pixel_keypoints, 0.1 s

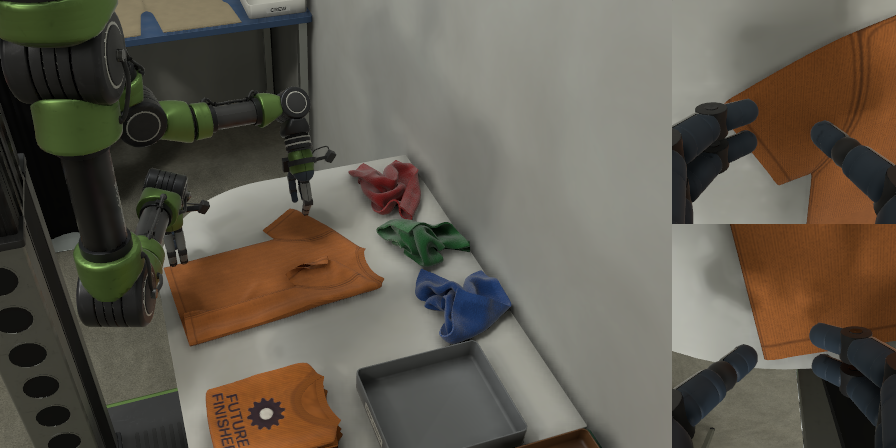R -349 60 1598, 0 76 65, 30 62 -72, 35, tips 0 -26 146, 12 25 147, -12 26 147. L -80 -51 1730, 0 76 65, 31 62 -73, 35, tips 0 27 146, 12 -25 146, -12 -25 146. Base. Camera 1152, 0 -76 -65

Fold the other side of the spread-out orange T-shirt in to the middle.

R332477501339531499342552503t500500500i500501500m500500500 L464405502468476503463457500i500500500m500500500 B500500500
